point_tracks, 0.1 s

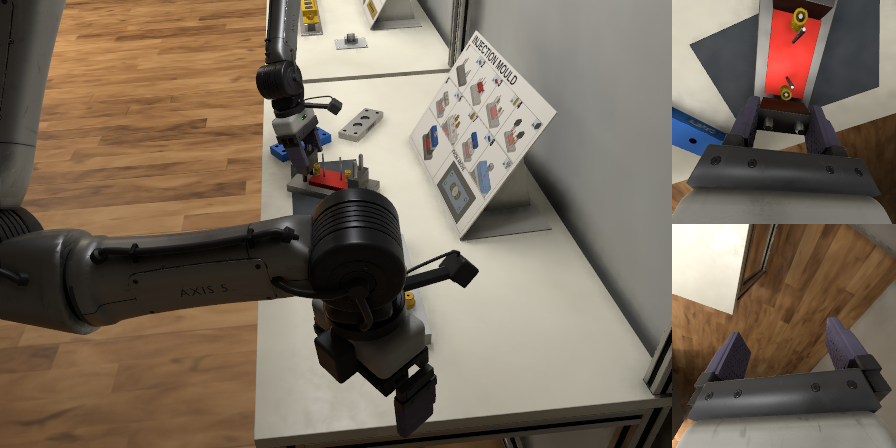R 39 152 558, 13 76 63, 63 43 -65, 94. L -64 -155 1277, 30 82 48, -42 57 -71, 56. Base. Camera 738, -4 -79 -61
0: (362.3, 295.0, 0.482)
1: (337.8, 346.7, 0.595)
2: (417.7, 418.1, 0.521)
10: (287.2, 103.2, 1.219)
11: (297.9, 161.6, 1.250)
12: (313.6, 145.1, 1.303)
base: (0.000, 0.000, 0.000)

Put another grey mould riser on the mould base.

0: (362.4, 294.9, 0.482)
1: (337.8, 346.7, 0.595)
2: (417.7, 418.1, 0.521)
10: (287.9, 109.8, 1.229)
11: (299.5, 166.5, 1.263)
12: (313.1, 152.0, 1.310)
